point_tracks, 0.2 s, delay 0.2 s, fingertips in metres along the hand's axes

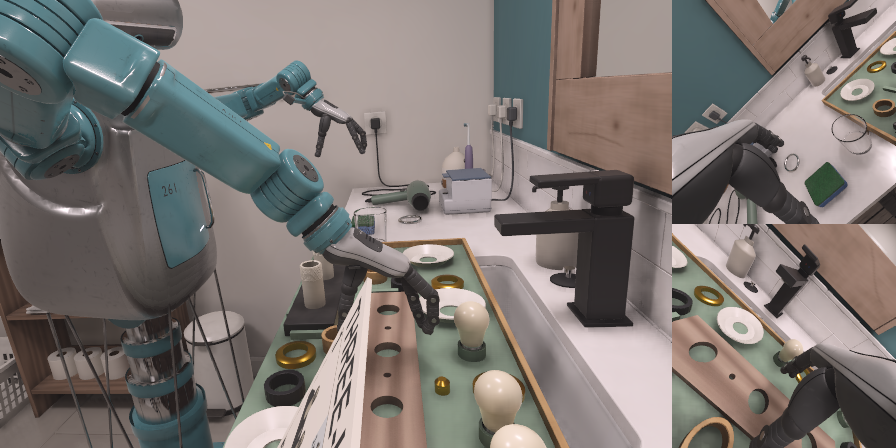R 64 130 585, 9 96 28, 99 -6 -14, 93, tips 15 -8 124, 23 97 127, 6 102 125. L 10 -193 1169, 9 96 28, -99 6 14, 96, tips 15 12 123, 21 -106 124, 4 -106 125. Base. Camera 368, -9 -96 -28
0: (377.3, 235.4, 0.552)
1: (341.2, 322.4, 0.593)
2: (426.9, 320.1, 0.577)
3 thumb: (0.015, -0.008, 0.124)
4 index: (0.023, 0.097, 0.127)
5 middle: (0.006, 0.102, 0.125)
10: (334.6, 103.2, 1.135)
11: (317.3, 151.8, 1.177)
12: (360.8, 148.2, 1.161)
13 thumb: (0.015, 0.012, 0.123)
14 index: (0.021, -0.106, 0.124)
15 middle: (0.004, -0.106, 0.125)
base: (0.000, 0.000, 0.000)

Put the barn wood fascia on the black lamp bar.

0: (377.3, 234.3, 0.551)
1: (341.1, 321.5, 0.593)
2: (427.0, 319.2, 0.577)
4 index: (0.024, 0.102, 0.125)
10: (334.5, 102.6, 1.135)
11: (317.2, 151.2, 1.176)
12: (360.7, 147.7, 1.160)
